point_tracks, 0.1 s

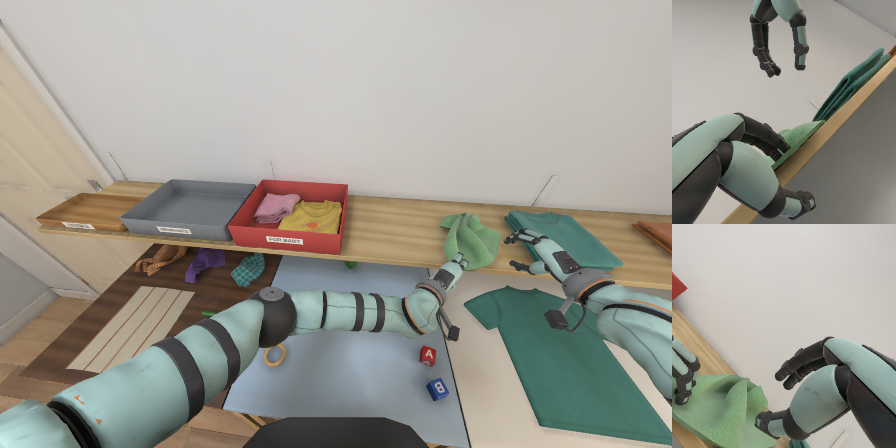R 393 63 497, -11 8 99, -11 -99 7, 36, tips 13 15 104, 18 64 105, 4 64 105. L 308 125 581, 55 10 83, -43 88 18, 44, tips 13 -11 104, 18 -68 106, 3 -68 105. Base. Head 0 40. Camera 793, 0 -76 -65
0: (575.2, 254.3, 0.378)
1: (514.1, 264.0, 0.495)
2: (509.9, 238.7, 0.499)
3: (0.013, 0.015, 0.104)
4: (0.018, 0.064, 0.105)
5: (0.004, 0.064, 0.105)
10: (447.7, 275.5, 0.481)
11: (447.5, 281.6, 0.586)
12: (460.7, 260.7, 0.575)
13: (0.013, -0.011, 0.104)
14: (0.018, -0.068, 0.106)
15: (0.003, -0.068, 0.105)
base: (0.000, 0.000, 0.000)
head: (0.000, 0.700)

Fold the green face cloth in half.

0: (575.2, 254.3, 0.378)
1: (514.1, 264.0, 0.495)
2: (509.9, 238.6, 0.499)
10: (447.3, 276.8, 0.480)
11: (447.4, 282.4, 0.585)
12: (460.0, 262.3, 0.574)
14: (0.018, -0.065, 0.105)
15: (0.003, -0.064, 0.105)
head: (0.002, 0.699)
